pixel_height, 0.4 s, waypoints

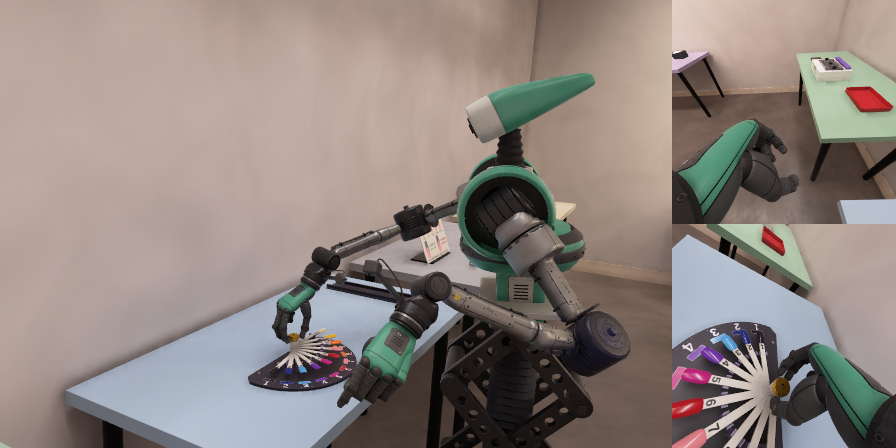R -87 605 1446, 1 100 1, -84 2 -55, 33, tips 15 23 124, 24 71 125, 7 71 125, -10 40 66, -21 39 60. L 36 457 867, -52 84 13, 22 -2 98, 21, tips 15 -22 124, 15 -72 125, 7 -44 74, -9 -40 66, -21 -39 60. Base. Camera 677, 1 20 98, 100 -4 0

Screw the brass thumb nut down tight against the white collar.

R292334072499428501488t500506500i500494500m500492500r500500500l500500500 L346391220500500500501t500500500m500500500r500500500l500500500 B500500500
